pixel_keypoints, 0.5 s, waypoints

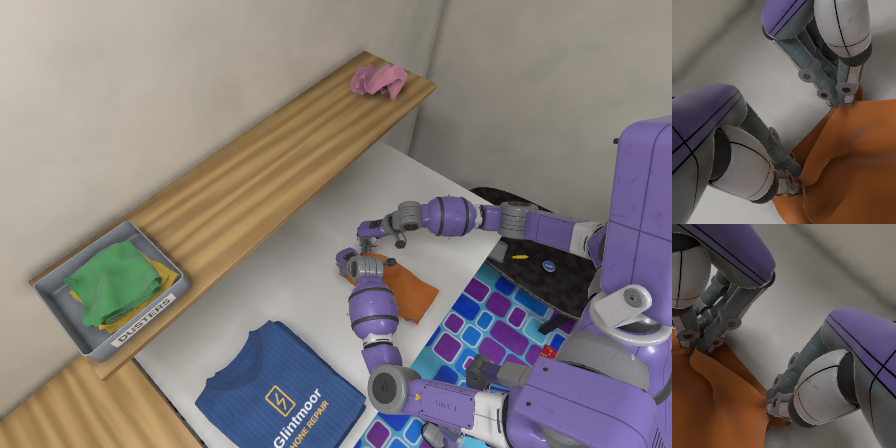R 100 82 1171, -4 64 77, -94 -29 19, 0, tips 17 43 125, 22 53 126, 3 44 124, -12 47 121. L 51 149 1131, 4 57 82, 48 71 -52, 0, tips 14 -42 125, 22 -53 126, 2 -50 124, -12 -47 122. Base. Camera 1826, 0 -56 -83

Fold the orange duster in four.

R533501500t502532483i497477489m502493496 L515541502517573502513566502t508456473i496530484m503511494r500499500 B500500500
